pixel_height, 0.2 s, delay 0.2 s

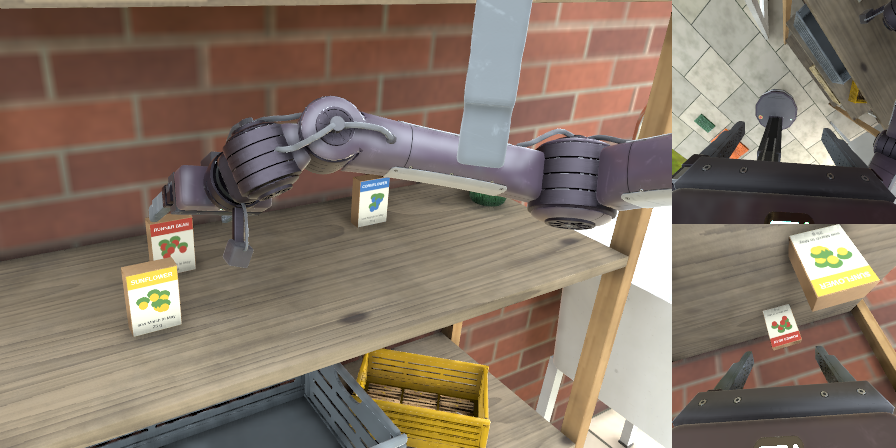R -177 327 715, -52 59 62, -84 -21 -50, 88. L 85 76 316, 0 100 0, 26 0 96, 110. Camera 450, 2 43 90, 100 -4 0

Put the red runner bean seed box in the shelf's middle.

R180216109498501471500 L488107373500500500500
